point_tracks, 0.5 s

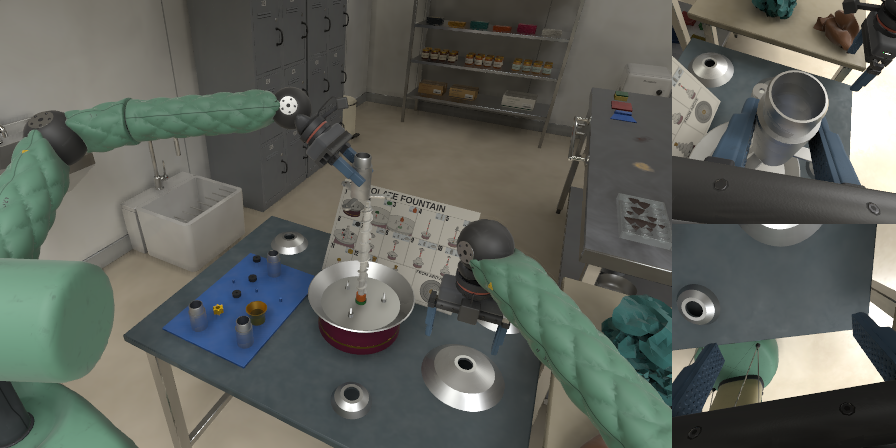R 234 212 820, -3 84 53, 93 22 -29, 110. L 57 -105 944, 74 67 5, -38 48 -79, 42. Base. Camera 885, 3 -84 -54
0: (473.2, 287.1, 0.756)
1: (426.0, 326.4, 0.840)
2: (496.7, 346.8, 0.801)
10: (320.5, 135.9, 0.938)
11: (356.8, 179.9, 0.920)
12: (366.5, 168.6, 0.969)
base: (0.000, 0.000, 0.000)

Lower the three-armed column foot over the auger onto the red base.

0: (472.9, 286.9, 0.756)
1: (425.8, 326.2, 0.840)
2: (496.4, 346.6, 0.801)
10: (329.1, 136.0, 0.957)
11: (367.1, 177.2, 0.947)
12: (373.5, 167.7, 0.988)
